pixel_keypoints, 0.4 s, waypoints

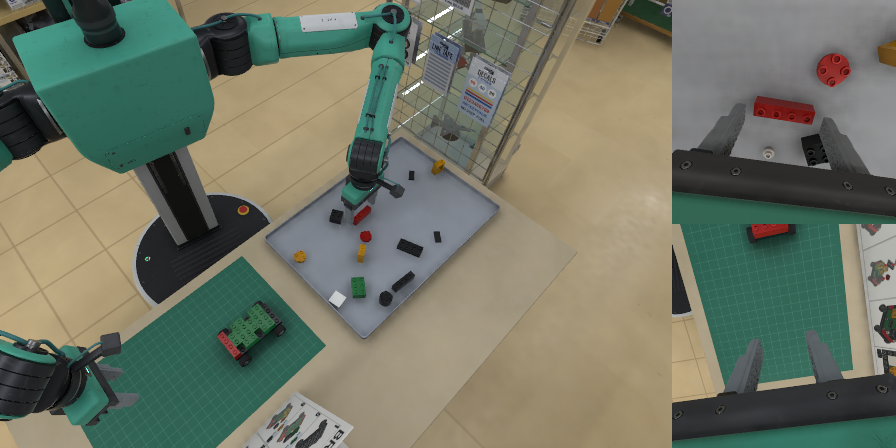R -360 273 713, 18 38 90, 68 61 -40, 46. L 66 -39 1133, -1 55 84, -68 61 -41, 79. Base. Camera 963, 1 -55 -84

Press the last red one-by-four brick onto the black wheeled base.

R233736500 L526439509518488519528474499 B500500500
